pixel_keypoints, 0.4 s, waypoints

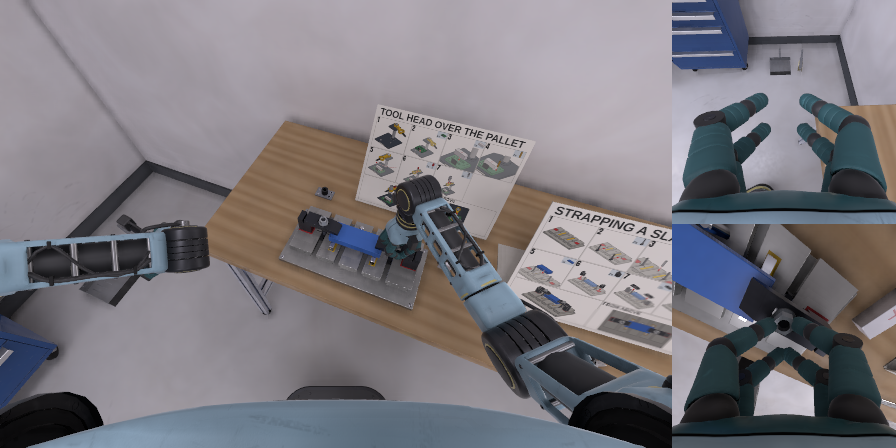R 158 64 760, -1 55 84, 98 -15 11, 12, tips 18 -14 130, 19 14 131, -19 4 130, -19 -5 130. L -389 56 627, -69 8 72, 42 -76 49, 30, tips 18 23 131, 19 -23 131, -19 -23 131, -19 23 131. Base. Head 0 57. Camera 1588, 0 -54 -84

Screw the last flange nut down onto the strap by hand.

R567498497553534502561536495t500524487i500464476m500469476r500532475 L332537500323526497308551502i500500500m500500500r500500500 B500500500
